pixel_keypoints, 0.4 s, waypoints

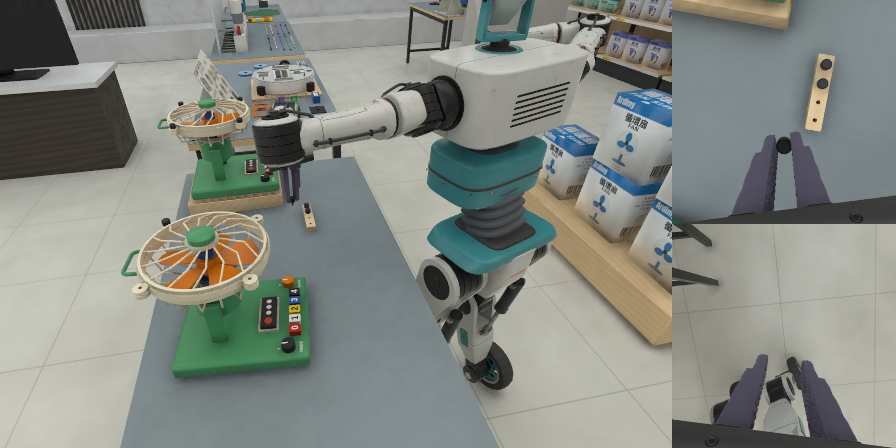R 478 -357 1404, 2 81 58, 100 2 -6, 38. L -129 -80 1165, -1 74 67, 88 -31 37, 16. Base. Camera 756, -2 -81 -59

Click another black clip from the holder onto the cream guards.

R640295500 L420383374428442379422447377 B500500500
